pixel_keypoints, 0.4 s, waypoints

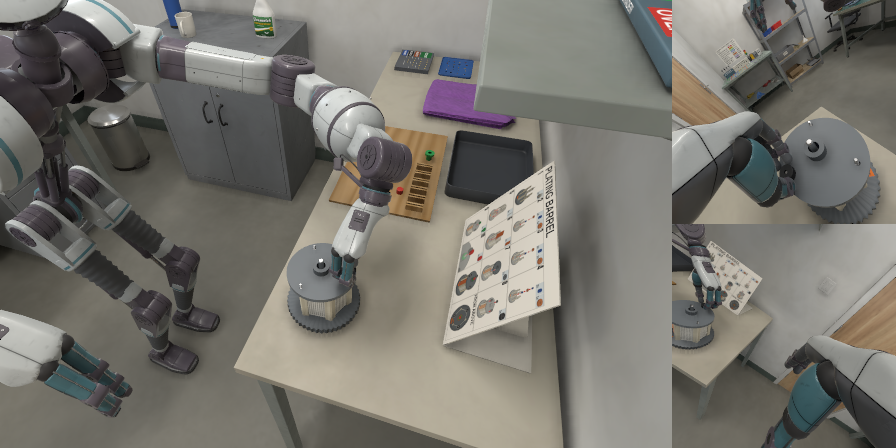R -352 206 505, 2 68 73, 96 19 -19, 119, tips 21 -14 152, 30 130 154, 6 130 155. L 31 98 846, 2 68 73, 41 -67 62, 21, tips 22 -37 153, 34 -79 154, 8 -78 154. Base. Camera 844, -2 -68 -73

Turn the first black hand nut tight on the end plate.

R178667500i500500500m500500500 L513501483511542490514571478t500505500i500495500m500494500 B500500500
